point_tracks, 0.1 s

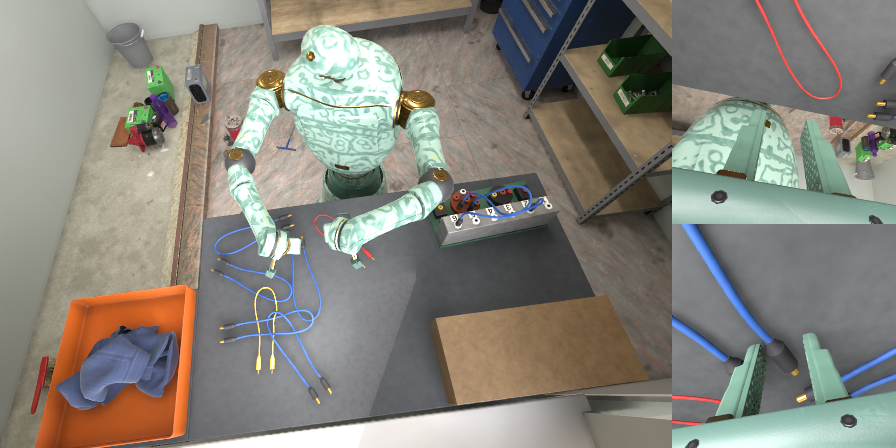R -155 76 1112, 9 11 99, -99 -5 9, 33. L 25 8 975, 0 -9 100, -99 12 1, 31. Base. Camera 1028, -7 -45 -89
0: (279.4, 244.1, 0.993)
1: (296.3, 246.4, 1.109)
2: (280.6, 245.5, 1.114)
10: (344.7, 230.4, 0.856)
11: (335.0, 226.9, 0.976)
12: (352.3, 224.8, 0.975)
base: (0.000, 0.000, 0.000)

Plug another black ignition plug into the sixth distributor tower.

0: (279.7, 244.2, 0.993)
1: (291.7, 246.3, 1.111)
2: (285.7, 245.9, 1.113)
10: (344.7, 230.4, 0.856)
11: (335.0, 226.9, 0.976)
12: (352.4, 224.8, 0.975)
